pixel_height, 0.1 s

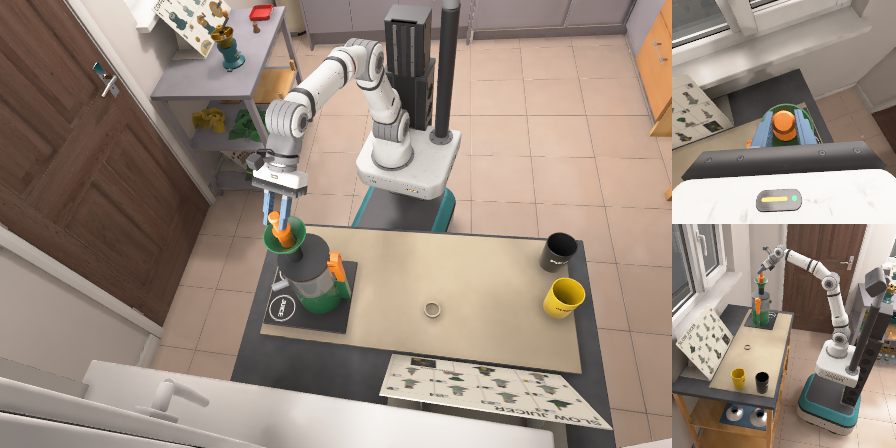R -252 731 493, -28 75 -59, -90 1 43, 29. Camera 1153, -13 83 54, 99 16 0

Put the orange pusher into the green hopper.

R278228390500500500471
